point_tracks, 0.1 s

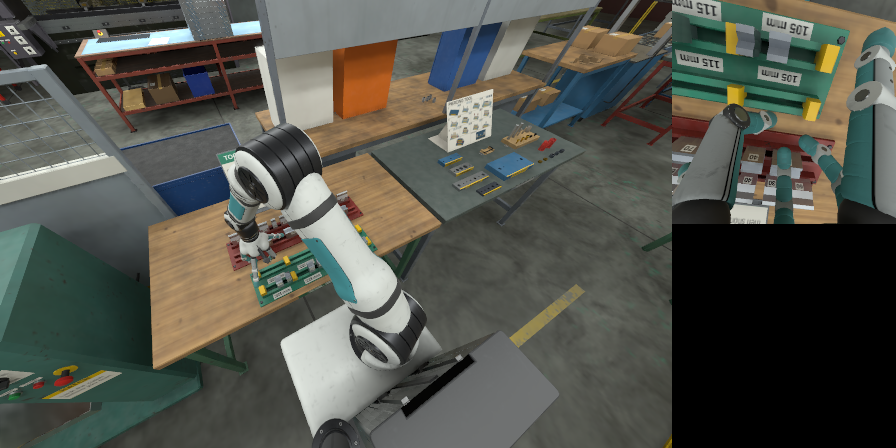R -288 132 873, 0 62 79, -97 -20 16, 37, tips 0 -27 147, 109 -36 133, 16 21 146, -15 21 147, -111 -36 131. Camera 877, 0 -61 -79
0: (252.1, 239.6, 0.778)
1: (267.9, 258.5, 0.868)
2: (254.6, 255.2, 0.877)
3: (0.000, -0.027, 0.147)
4: (0.109, -0.036, 0.133)
5: (0.016, 0.021, 0.146)
6: (-0.015, 0.021, 0.147)
7: (-0.111, -0.036, 0.131)

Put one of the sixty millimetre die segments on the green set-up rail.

0: (249.1, 235.5, 0.789)
1: (264.6, 255.5, 0.876)
2: (252.5, 250.4, 0.891)
4: (0.112, -0.037, 0.129)
5: (0.016, 0.022, 0.147)
6: (-0.015, 0.022, 0.147)
7: (-0.114, -0.037, 0.128)
